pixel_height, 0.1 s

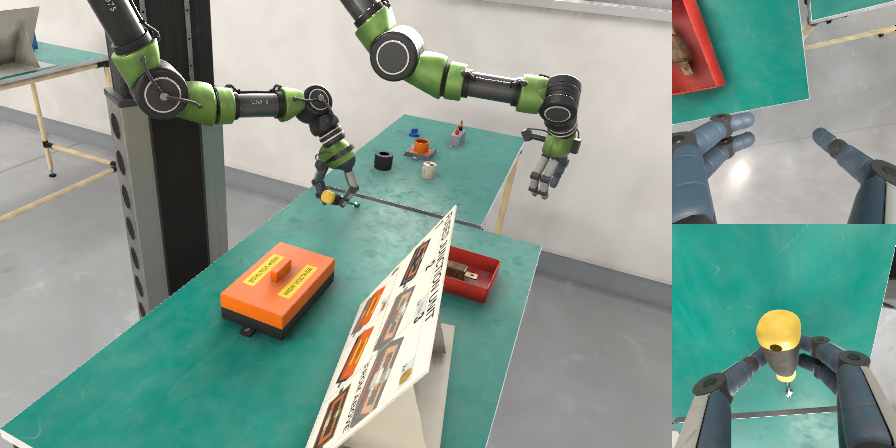R 31 593 1175, 0 100 0, -90 0 44, 25, tips 0 -23 146, 12 19 147, -12 21 146. L 516 508 1112, 0 100 0, 67 0 74, 59, tips 0 39 137, 12 -38 138, -12 -38 138. Base. Camera 685, 3 49 87, 100 -6 0

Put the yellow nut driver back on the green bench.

R329216050500500500485t500504499i500496499m500498500 L546189177500500500499t500499499i500500500m500500500 B500500500
